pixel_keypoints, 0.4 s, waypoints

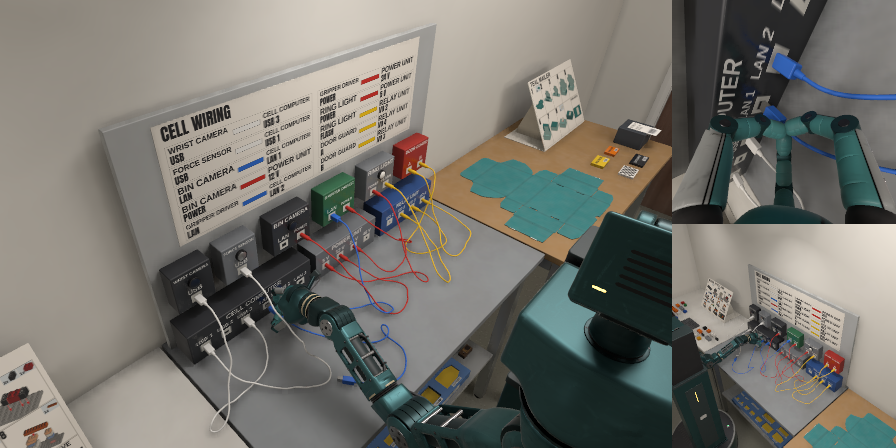R -150 234 1232, -52 34 78, 46 89 -8, 0, tips 0 -6 135, 8 5 137, -9 5 137. Base. Camera 976, 1 -79 -61

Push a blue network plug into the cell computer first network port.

R460615504438625504441632505t500510493i483490484m517490484 B500500499
